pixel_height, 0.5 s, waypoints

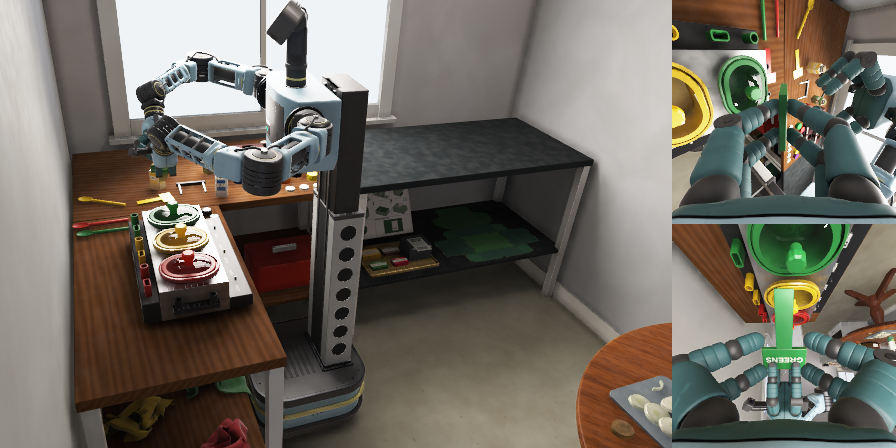R -475 719 1595, 25 71 -66, 94 0 35, 33, tips 19 -25 109, 19 25 110, -19 25 109, -19 -25 109. L -448 704 1523, -24 72 66, -26 -70 67, 1, tips 19 8 130, 19 -10 131, -19 -10 130, -19 8 130. Base. Camera 1013, 3 49 87, 100 -6 0

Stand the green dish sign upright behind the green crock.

R162149287531499512501t500500500i500500500m500500500r500499500 L151168299468560498499t500478486i500536475m500533476r500466476 B500500500
